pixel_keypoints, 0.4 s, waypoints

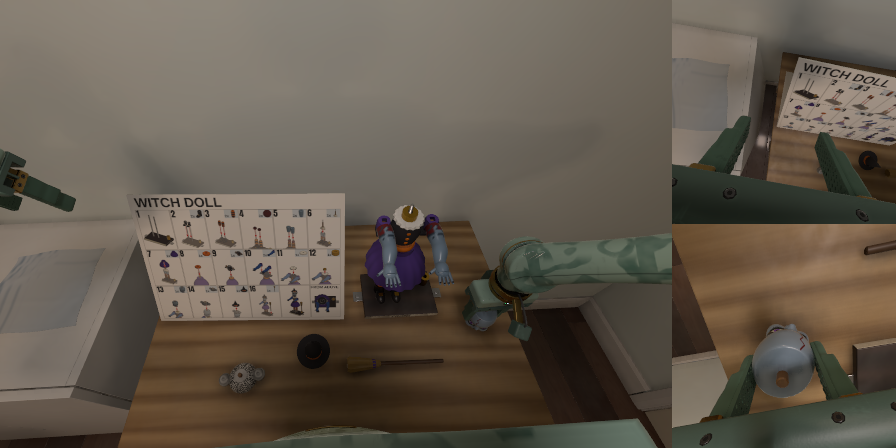R 319 195 649, 1 62 79, -100 8 -5, 55. L -416 -31 411, 2 30 95, 100 2 -3, 68. Base. Head -3 52. Camera 679, 0 -61 -79

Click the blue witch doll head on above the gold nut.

R675541394662586412631592409 L112398500 B500500500
